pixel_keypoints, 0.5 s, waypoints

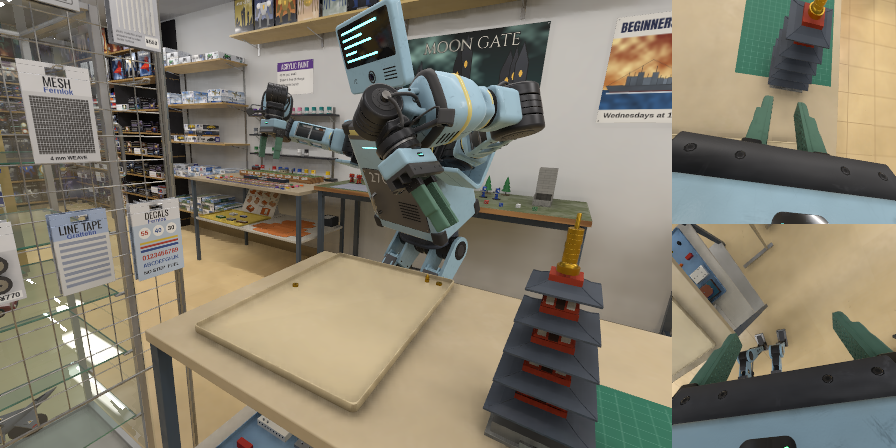R -239 -247 1218, -16 98 14, -58 -21 78, 110. L 167 -5 526, 48 86 -20, -62 17 -76, 27. Base. Camera 386, 3 -97 -25

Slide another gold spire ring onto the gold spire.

R437344500 L493448758512528773526521754 B500500500
